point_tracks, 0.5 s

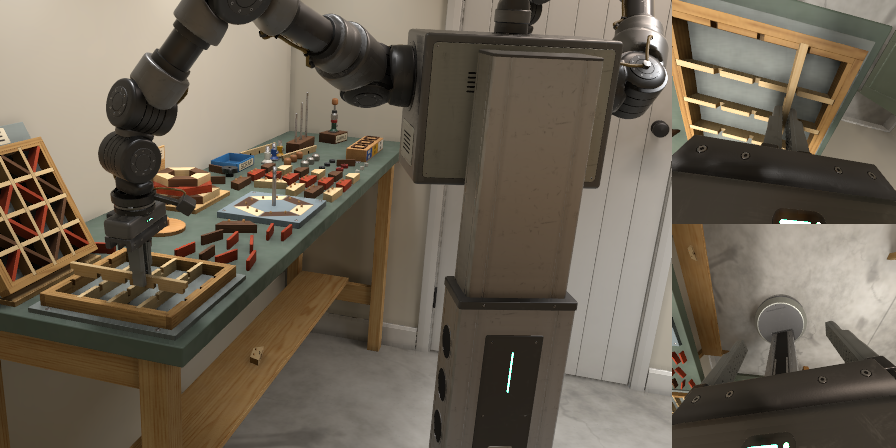R 411 -293 1646, -5 95 30, 100 2 9, 110. L -322 87 1151, -2 92 40, -29 38 -88, 7. Base. Camera 505, 5 -95 -30
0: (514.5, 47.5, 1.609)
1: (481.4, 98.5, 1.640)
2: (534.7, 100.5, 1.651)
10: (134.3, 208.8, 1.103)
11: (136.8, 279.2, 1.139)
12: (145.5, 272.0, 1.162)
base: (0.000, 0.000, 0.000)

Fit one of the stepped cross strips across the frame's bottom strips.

0: (514.4, 47.6, 1.610)
1: (481.3, 98.6, 1.641)
2: (534.6, 100.6, 1.652)
10: (134.9, 211.3, 1.104)
11: (138.4, 280.8, 1.143)
12: (144.8, 275.4, 1.160)
